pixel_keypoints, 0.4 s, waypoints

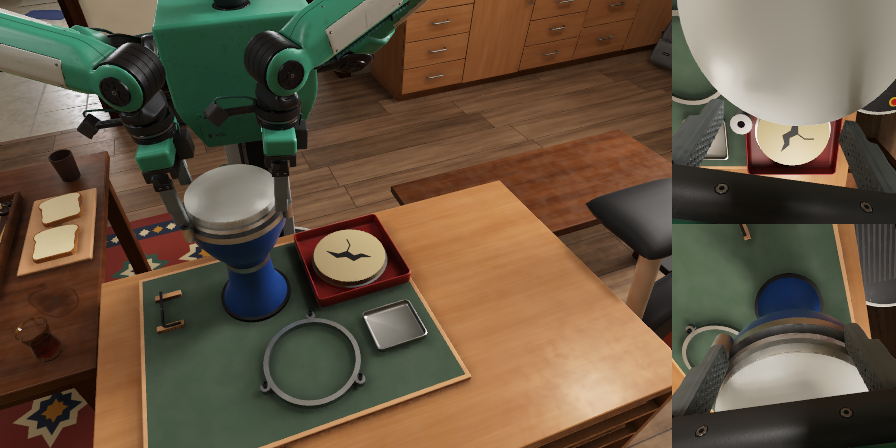R -253 -45 756, 10 72 68, -17 -66 73, 94. L -96 -67 773, -7 74 67, -17 -67 73, 94. Base. Camera 753, -4 -74 -68

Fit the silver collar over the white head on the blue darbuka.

R318361494344487494348424495 L442340495441408495444468494 B500500500
